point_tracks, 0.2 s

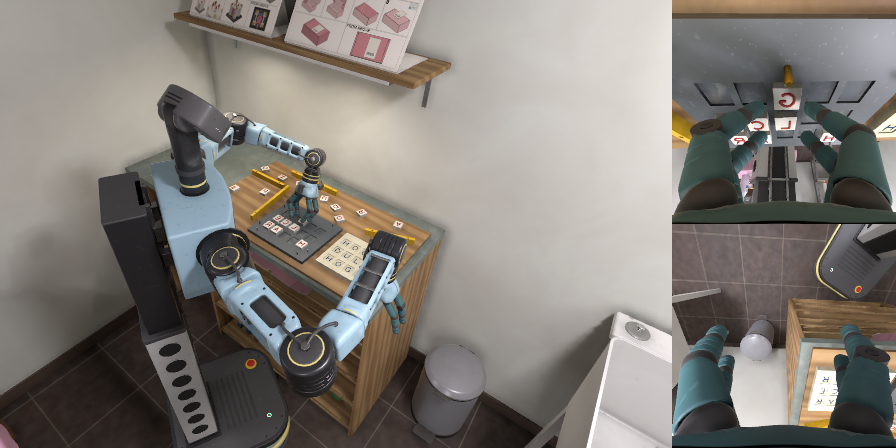R 102 223 1001, -5 77 64, -83 -39 40, 112, tips 19 -66 131, 19 66 131, -19 66 131, -19 -66 131. L -131 -30 1445, -27 92 30, 80 39 -47, 39, tips 19 28 131, 19 -27 131, -19 -27 131, -19 27 131. Base. Camera 967, 5 -77 -64
0: (381.4, 278.6, 0.925)
1: (398.5, 323.3, 0.975)
2: (353.3, 298.6, 1.027)
3: (0.019, -0.066, 0.131)
4: (0.019, 0.066, 0.131)
5: (-0.019, 0.066, 0.131)
6: (-0.019, -0.066, 0.131)
10: (307.5, 184.1, 1.410)
11: (305.4, 218.0, 1.432)
12: (293.4, 212.0, 1.459)
13: (0.019, 0.028, 0.131)
14: (0.019, -0.027, 0.131)
15: (-0.019, -0.027, 0.131)
16: (-0.019, 0.027, 0.131)
base: (0.000, 0.000, 0.000)

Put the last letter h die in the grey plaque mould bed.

0: (381.4, 278.6, 0.925)
1: (398.5, 323.3, 0.975)
2: (353.3, 298.7, 1.027)
10: (304.6, 172.0, 1.413)
11: (302.7, 206.0, 1.437)
12: (290.8, 200.2, 1.464)
13: (0.019, 0.028, 0.130)
14: (0.019, -0.028, 0.131)
